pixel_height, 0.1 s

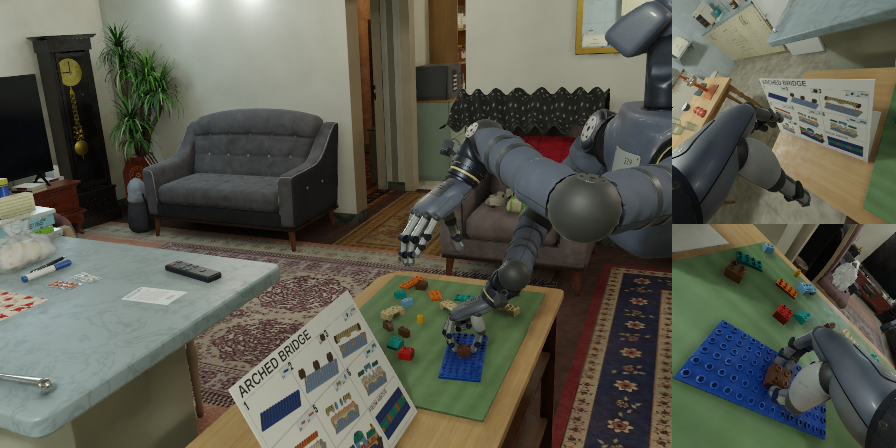R 263 756 1412, -6 100 0, -94 -6 34, 28, tips 14 23 124, 24 66 126, 7 66 125, -10 43 56, -22 42 51. L 153 398 1117, 0 100 0, 93 0 38, 96, tips 15 12 123, 21 -106 124, 4 -106 125, -13 -107 122, -28 -104 102. Base. Camera 792, -2 29 96, 100 6 0

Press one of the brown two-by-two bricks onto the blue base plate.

R463346035500500500505t500497500i500503500m500503500r500500500l500500500 L432249395500500500500 B500500500
